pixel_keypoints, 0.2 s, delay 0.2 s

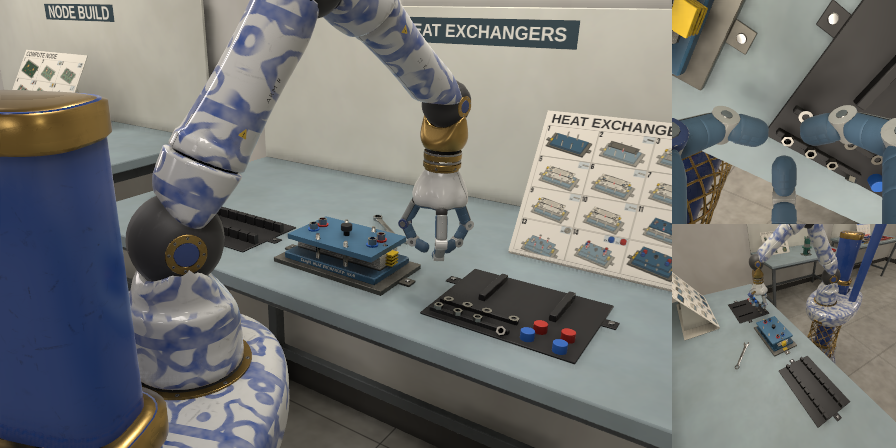R 166 51 1032, -1 93 36, 84 20 -51, 25, tips 0 -21 132, 19 10 133, -17 10 132. Base. Camera 496, -1 -94 -35

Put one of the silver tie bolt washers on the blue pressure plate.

R618488494600582495624593493t500500500i500500500m500500500 B500500500
